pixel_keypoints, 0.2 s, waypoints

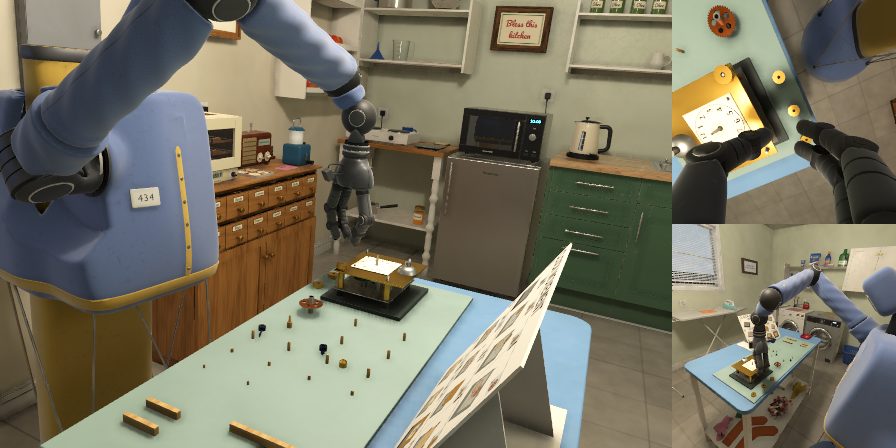R 28 21 1241, -8 96 27, -56 -27 78, 30, tips 0 -27 177, 15 25 178, -15 25 178. Base. Camera 472, 8 -96 -26

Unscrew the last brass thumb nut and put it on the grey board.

R515436484512519478508508490t500499500i500500500m500501500 B500500500
